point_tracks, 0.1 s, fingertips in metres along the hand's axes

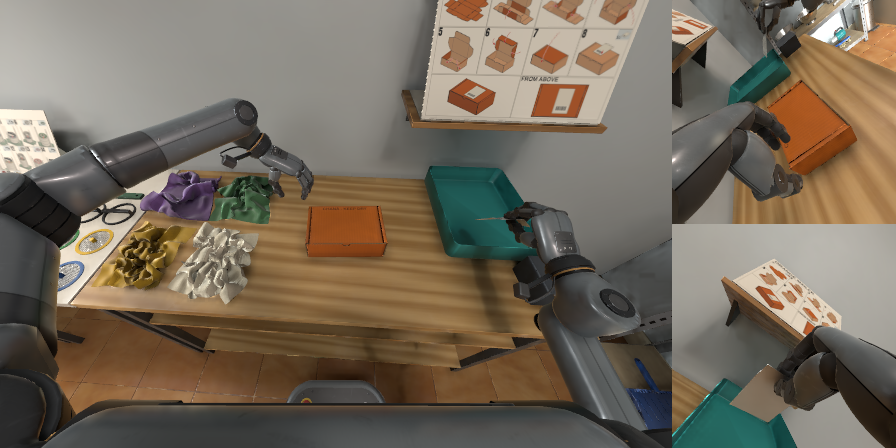R 413 -12 525, 3 -26 97, 3 -96 -26, 0, tips 17 40 122, 24 51 124, 6 53 124, -13 47 119. L -123 -88 631, 1 64 77, -100 0 1, 46, tips 17 -15 123, 26 -78 125, 6 -78 125, -15 -79 121. Base. Head 0 50. Camera 1398, 0 -64 -77
0: (559.6, 233.5, 0.409)
1: (510.3, 222.0, 0.527)
2: (512.3, 213.7, 0.522)
3 thumb: (0.017, 0.040, 0.122)
4 index: (0.024, 0.051, 0.124)
5 middle: (0.006, 0.053, 0.124)
6 ring: (-0.013, 0.047, 0.119)
10: (283.6, 154.7, 0.539)
11: (279.7, 191.9, 0.631)
12: (303.2, 191.9, 0.631)
13 thumb: (0.017, -0.015, 0.123)
14 index: (0.026, -0.078, 0.125)
15 middle: (0.006, -0.078, 0.125)
16 ring: (-0.015, -0.079, 0.121)
base: (0.000, 0.000, 0.000)
head: (0.001, 0.874)

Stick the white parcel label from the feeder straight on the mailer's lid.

0: (530.3, 222.6, 0.424)
1: (488.8, 213.9, 0.543)
2: (490.6, 205.6, 0.538)
3 thumb: (0.020, 0.059, 0.114)
4 index: (0.023, 0.036, 0.117)
5 middle: (0.006, 0.047, 0.121)
10: (283.5, 154.7, 0.539)
11: (279.6, 192.0, 0.632)
12: (303.2, 191.9, 0.631)
16 ring: (-0.016, -0.079, 0.121)
